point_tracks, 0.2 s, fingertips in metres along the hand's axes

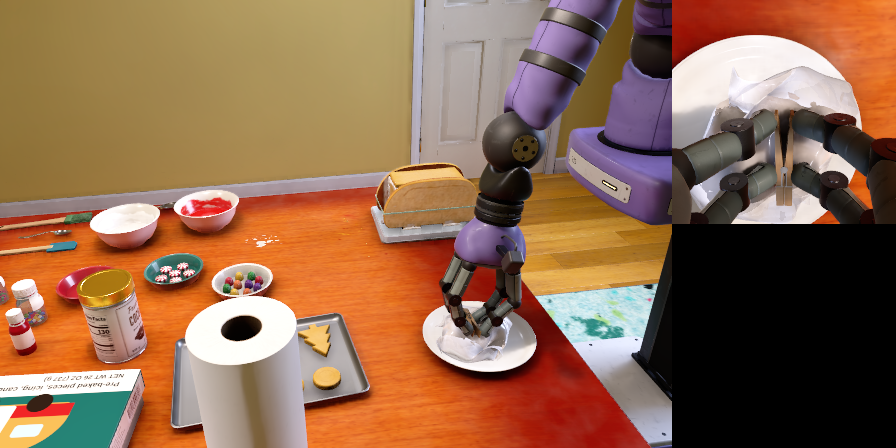R 192 134 769, -12 94 33, -99 -9 -12, 8, tips 19 -11 147, 18 12 147, -18 11 146, -18 -12 147. Camera 527, -4 -89 -46
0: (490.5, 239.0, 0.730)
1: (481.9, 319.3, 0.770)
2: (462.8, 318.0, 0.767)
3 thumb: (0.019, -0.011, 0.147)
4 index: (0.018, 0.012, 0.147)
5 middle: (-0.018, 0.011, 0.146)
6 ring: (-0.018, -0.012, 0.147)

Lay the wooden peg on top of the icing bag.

0: (490.6, 238.7, 0.730)
1: (483.0, 319.0, 0.771)
2: (462.0, 317.6, 0.767)
3 thumb: (0.019, -0.017, 0.147)
4 index: (0.018, 0.016, 0.147)
5 middle: (-0.018, 0.015, 0.146)
6 ring: (-0.018, -0.017, 0.147)
